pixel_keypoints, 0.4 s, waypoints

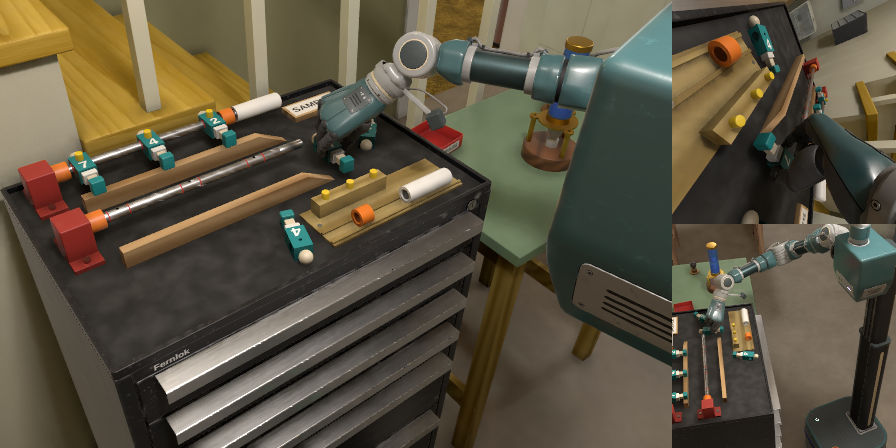R -7 -129 1123, -29 44 85, -83 33 -46, 14, tips 15 25 124, 15 64 125, 6 44 67, -9 40 59, -21 39 54. Base. Camera 651, 2 -77 -64

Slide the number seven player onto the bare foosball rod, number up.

R507311497490373493481378498t501516495i502484495m500501496r499502497l500501498 B500500500
